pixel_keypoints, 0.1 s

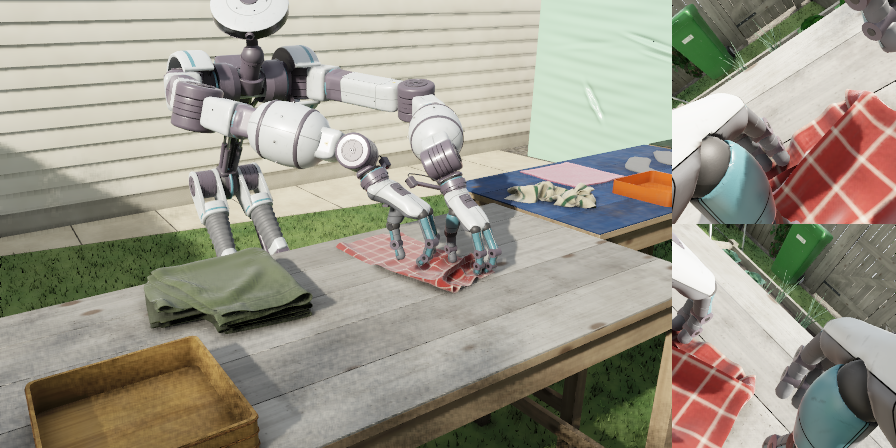R 167 64 1309, 8 97 24, 76 10 -64, 41, tips 22 27 153, 30 88 154, 6 88 155. L 310 88 1430, 2 94 33, -58 -26 77, 69, tips 21 -15 154, 30 -102 155, 6 -107 154. Base. Camera 1383, -2 -94 -33

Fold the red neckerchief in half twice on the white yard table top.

R572464500564541498586545502t500499500i500501500m500500500 L631484501615548499641564502t500500499i500501499m500505500
